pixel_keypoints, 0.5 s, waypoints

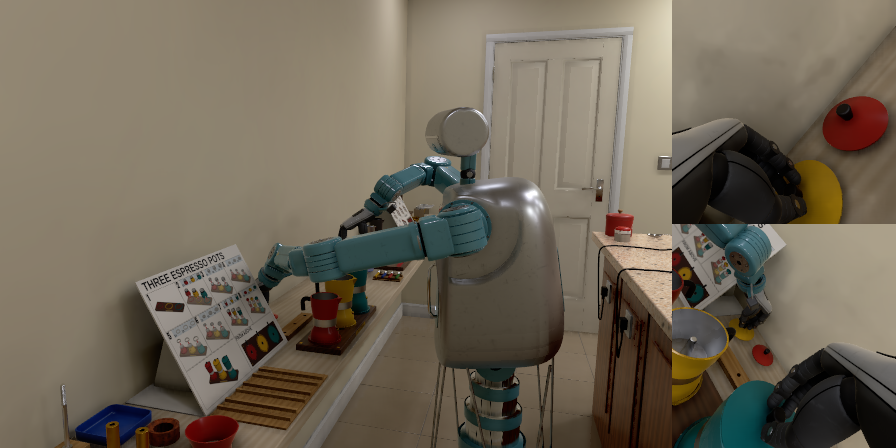R 52 85 1686, -2 99 15, -100 -2 -4, 14, tips 15 32 124, 24 60 126, 6 61 125. L -231 275 1573, 0 99 16, 89 7 -46, 10, tips 15 -34 125, 24 -60 126, 6 -58 126. Base. Camera 551, 0 -99 -16

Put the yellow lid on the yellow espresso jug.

R517482500522540500508540500t500496500i500506500m500505500 L418580500423641501416639498t501493498i500503499m500504498 B500500500
